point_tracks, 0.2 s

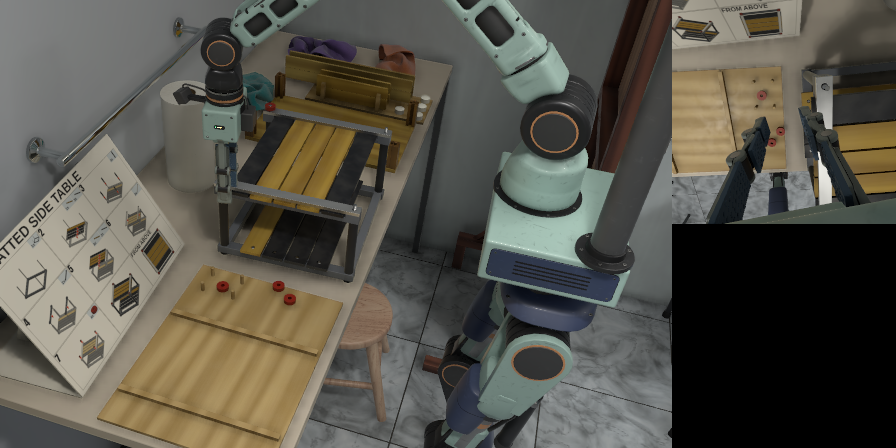R -201 -74 1381, -7 77 63, 9 -62 78, 42. Camera 1049, 7 -77 -63
0: (224.7, 127.8, 1.306)
1: (223.1, 193.1, 1.357)
2: (229.9, 173.6, 1.405)

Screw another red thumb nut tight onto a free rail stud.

0: (219.6, 154.1, 1.296)
1: (219.1, 218.9, 1.348)
2: (224.1, 198.3, 1.396)
